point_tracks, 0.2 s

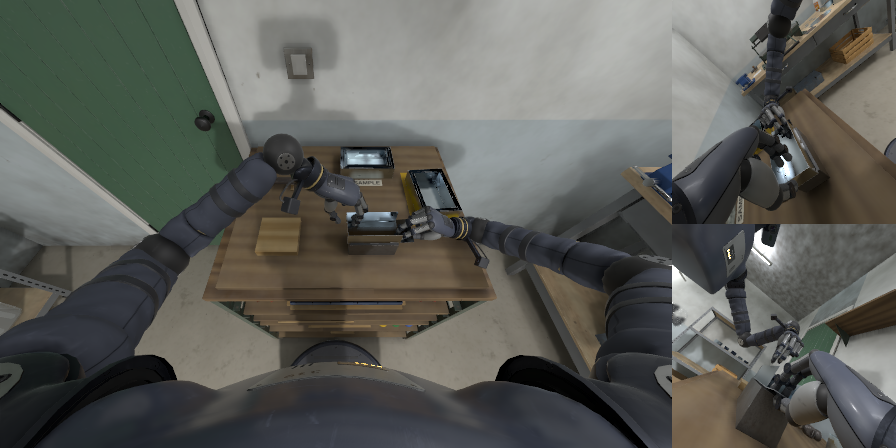R 183 28 620, -89 26 37, -45 -50 -74, 0, tips 16 39 123, 28 52 124, 7 54 125, -10 41 57, -22 41 52. L 25 -12 558, 9 55 83, -100 4 8, 25, tips 15 -27 124, 24 -68 126, 6 -67 125, -10 -40 66, -22 -39 60. Base. Head 0 56. Camera 614, 0 -56 -83
0: (448.0, 221.9, 0.575)
1: (402.0, 234.8, 0.627)
2: (400.3, 231.4, 0.612)
3: (0.016, 0.039, 0.123)
4: (0.028, 0.052, 0.124)
5: (0.007, 0.054, 0.125)
6: (-0.010, 0.041, 0.057)
7: (-0.022, 0.041, 0.052)
10: (341.8, 184.8, 0.458)
11: (336.0, 218.7, 0.560)
12: (354.2, 217.9, 0.556)
13: (0.015, -0.027, 0.124)
14: (0.024, -0.068, 0.126)
15: (0.006, -0.067, 0.125)
16: (-0.010, -0.040, 0.066)
17: (-0.022, -0.039, 0.060)
base: (0.000, 0.000, 0.000)
head: (0.001, 0.977)

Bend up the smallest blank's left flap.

0: (444.8, 217.5, 0.558)
1: (402.5, 235.3, 0.630)
2: (399.1, 232.5, 0.617)
3: (0.020, 0.074, 0.104)
4: (0.020, 0.038, 0.116)
5: (0.004, 0.033, 0.112)
6: (-0.010, 0.041, 0.056)
7: (-0.022, 0.042, 0.051)
10: (312.9, 181.0, 0.452)
11: (317.8, 216.8, 0.555)
12: (341.9, 213.1, 0.541)
13: (0.015, -0.017, 0.124)
14: (0.024, -0.077, 0.125)
15: (0.006, -0.077, 0.125)
17: (-0.021, -0.039, 0.060)
head: (0.003, 0.976)
